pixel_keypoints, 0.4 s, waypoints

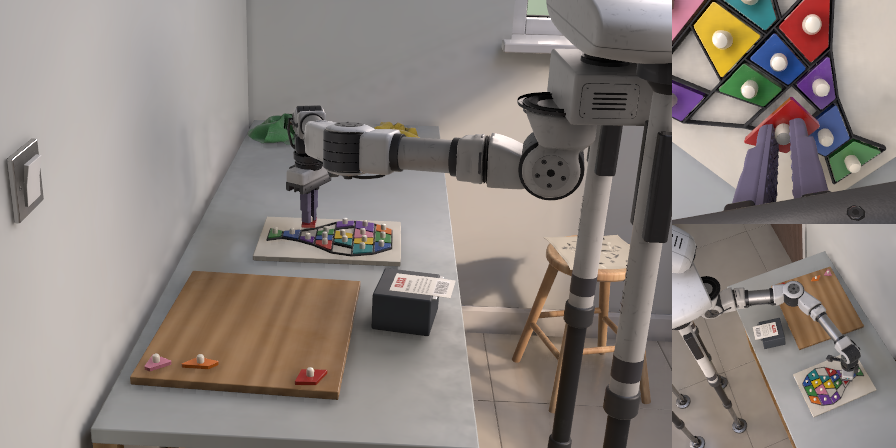R -61 -18 2129, -1 92 38, -56 31 -77, 11. Base. Camera 851, 2 -92 -38

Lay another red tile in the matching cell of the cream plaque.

R472424503475495502469501504 B500500500
